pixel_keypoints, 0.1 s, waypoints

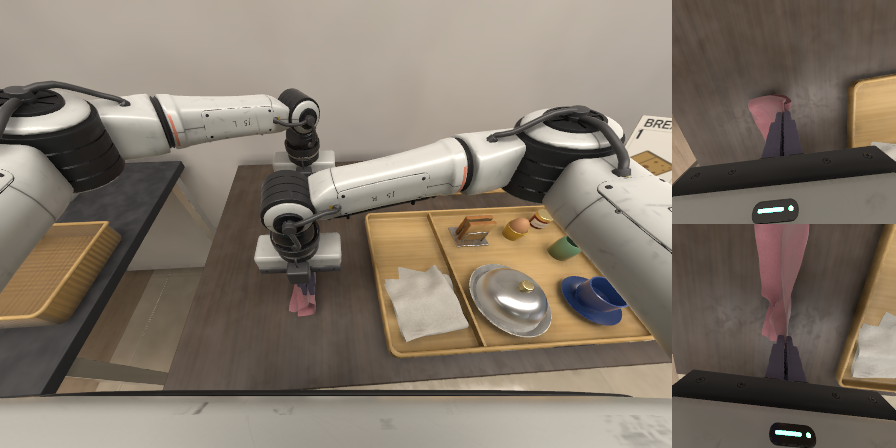R -58 134 472, 0 62 79, 100 -3 3, 2. L -67 -39 602, 0 62 78, 100 -3 2, 2. Base. Head 0 52. Camera 1361, 0 -62 -78

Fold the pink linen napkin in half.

R469554516472595512479595512 L473428511482479510472479510 B500500500 E501500
